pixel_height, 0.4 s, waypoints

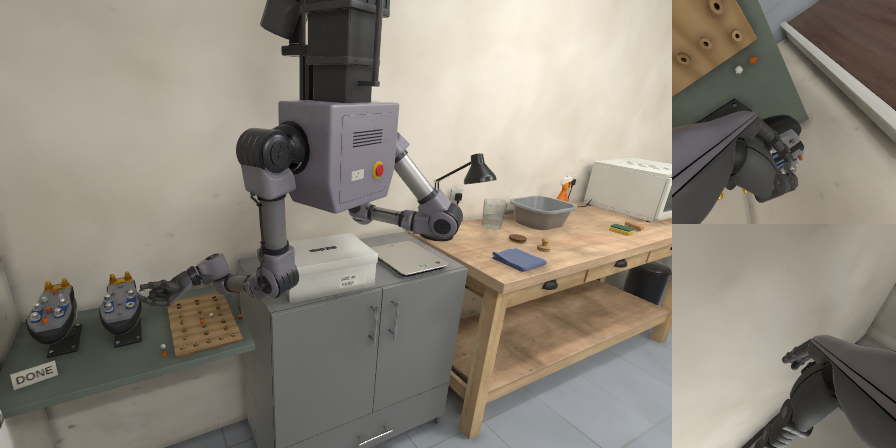R 107 284 1500, 45 -68 57, -89 -41 22, 96, tips 15 -12 123, 26 105 124, 5 106 125, -16 106 122, -40 102 103. L -550 596 1000, -79 -35 -51, 35 -93 10, 5, tips 15 -31 125, 22 -60 126, 5 -44 67, -12 -41 60, -27 -38 55. Base. Camera 813, 1 34 94, 100 -3 0

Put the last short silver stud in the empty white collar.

L137289224449502464495t501495499i500507498m500500499r500499499l500499499 B500500500
